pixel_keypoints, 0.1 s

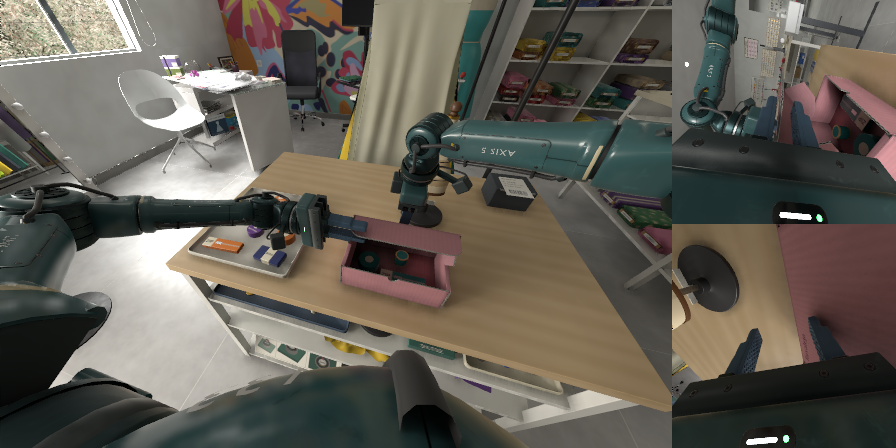R 168 -25 548, 5 59 81, -28 78 -56, 62. L 47 15 434, 96 20 -22, 2 71 70, 20. Base. Head 16 42. Camera 481, 0 -74 -67

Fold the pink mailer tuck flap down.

R579427501569463504565504497 L465492502520519502522498502 B500500500 E500500
